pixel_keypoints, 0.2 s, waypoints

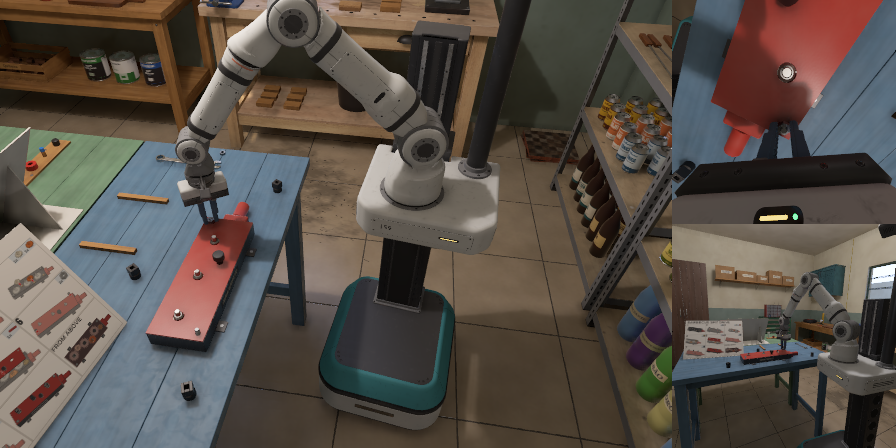R -326 -17 1241, -1 73 68, -90 29 -31, 16. Base. Camera 898, 1 -73 -68

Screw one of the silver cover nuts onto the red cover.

R366434501379490496369489506 B500500500
